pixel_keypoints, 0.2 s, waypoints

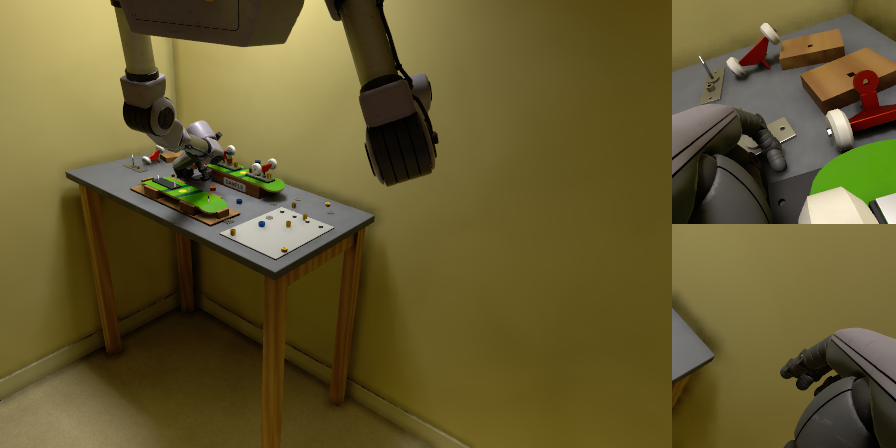R 166 -138 1128, -8 90 43, 34 -38 86, 96, tips 15 -12 123, 26 105 124, 5 106 125, -16 106 122, -40 102 103. L -479 -153 1565, 10 76 64, 90 21 -39, 29, tips 16 -16 109, 24 -77 110, 5 -43 74, -11 -40 66, -27 -38 59. Base. Camera 1348, 8 -90 -43

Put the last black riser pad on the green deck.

R573343500 L349387500365433501356430499t500493500i500505500m500500500r500500500l500500500
